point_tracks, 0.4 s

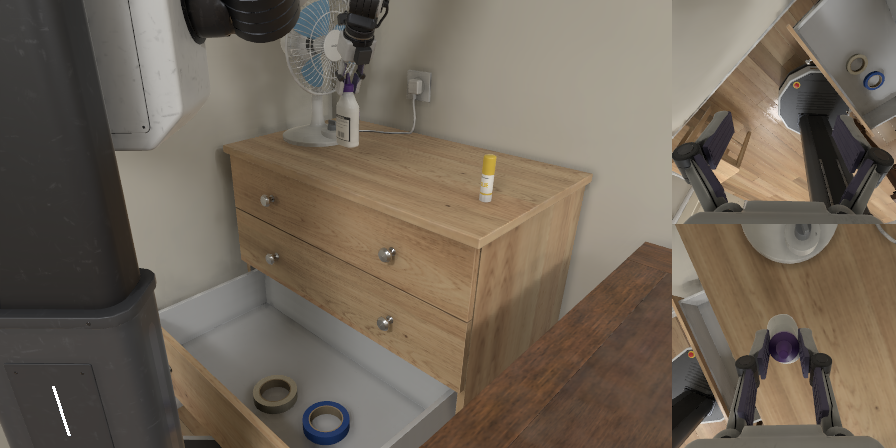R 28 -328 1217, -16 63 76, 92 -19 35, 29. L -582 -262 1109, 2 91 42, 100 0 -4, 96. Camera 1274, -2 -90 -43
0: (356.4, 40.1, 1.125)
1: (337.5, 86.5, 1.208)
2: (356.0, 84.6, 1.225)
10: (53.3, 44.1, 1.058)
11: (93.3, 102.1, 1.107)
12: (40.9, 102.6, 1.111)

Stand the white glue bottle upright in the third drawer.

0: (321.5, 42.2, 1.071)
1: (307.6, 90.2, 1.156)
2: (315.5, 89.3, 1.164)
10: (52.9, 44.1, 1.058)
11: (93.0, 102.1, 1.107)
12: (40.7, 102.6, 1.111)
